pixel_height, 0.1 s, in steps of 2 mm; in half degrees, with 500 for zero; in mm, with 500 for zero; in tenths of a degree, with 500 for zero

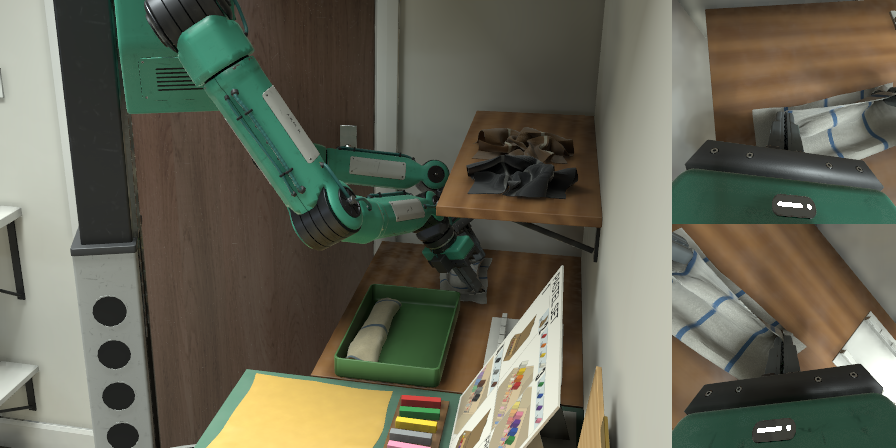R 284 798 1745, 56 83 8, 60 -33 -73, 2. L 319 801 1920, 51 80 -30, -54 2 -84, 2. Base. Camera 1629, 0 35 94, 100 1 0

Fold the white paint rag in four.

R470280420501500502498 L473249419502500500499 B500500500
